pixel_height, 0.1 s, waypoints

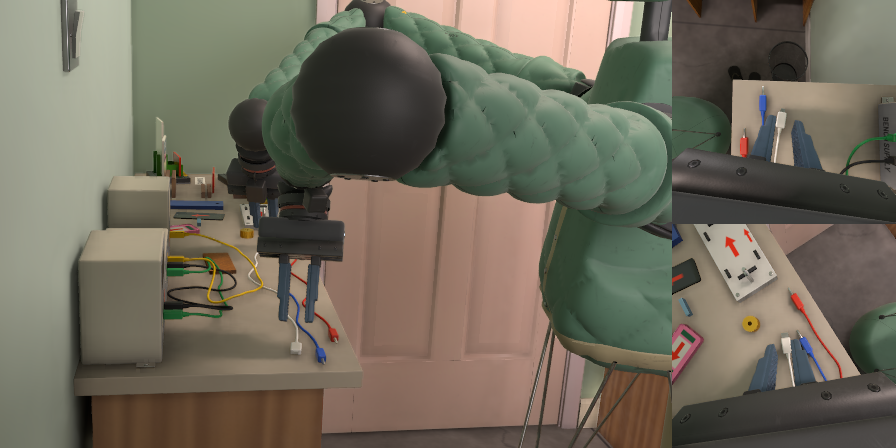R -109 397 1483, 7 90 44, 99 0 -16, 19. L -32 397 1029, -2 90 -44, -100 0 4, 22. Camera 448, 1 26 97, 100 -5 0

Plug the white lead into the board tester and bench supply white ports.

R264233024500508500500 L296331024501496500500
